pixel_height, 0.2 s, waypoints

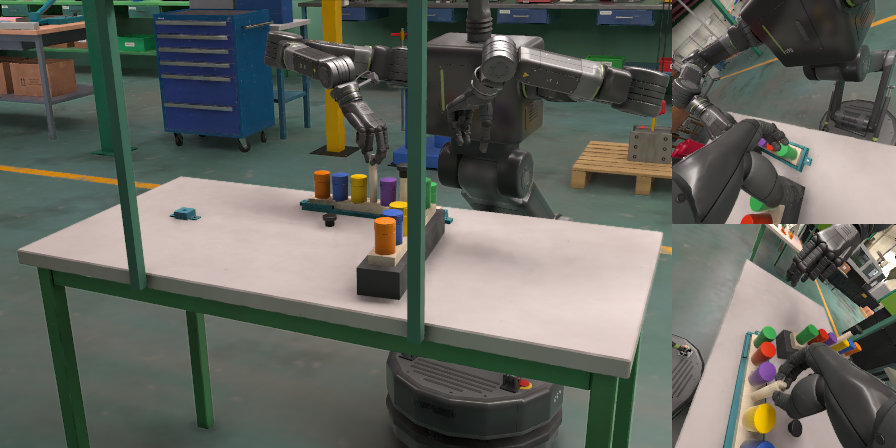R 72 494 1836, 0 100 0, 65 0 -76, 9, tips 15 34 124, 23 60 125, 6 57 125, -10 40 59, -21 40 54. L 289 430 1710, 0 100 0, 41 0 -91, 60, tips 15 -9 125, 24 -84 125, 6 -84 125, -10 -40 66, -22 -39 59. Base. Camera 632, -1 34 94, 100 3 0

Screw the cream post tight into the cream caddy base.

R372157138500532500491t503521492i498490497m499490496r500501499l500500499 L472141202500500500501t500500500i500500500m500500500r500500499l501500500 B500500500
